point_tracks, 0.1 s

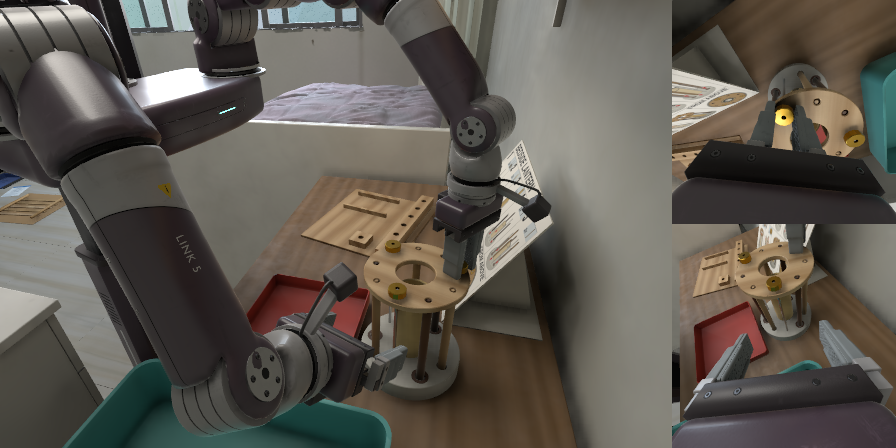R 31 146 476, 49 12 86, 82 27 -50, 94. L 196 64 599, 4 85 52, -80 34 -50, 26. Base. Camera 598, -4 -86 -52
0: (306.2, 356.8, 0.373)
1: (322.9, 320.9, 0.505)
2: (400.4, 359.9, 0.448)
10: (469.8, 195.9, 0.537)
11: (449.4, 269.3, 0.588)
12: (467.9, 257.7, 0.611)
base: (0.000, 0.000, 0.000)

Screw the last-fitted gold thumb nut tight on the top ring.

0: (306.5, 356.6, 0.373)
1: (323.1, 320.9, 0.505)
2: (400.5, 359.8, 0.448)
10: (469.9, 195.9, 0.537)
11: (453.5, 264.9, 0.597)
12: (464.4, 261.8, 0.602)
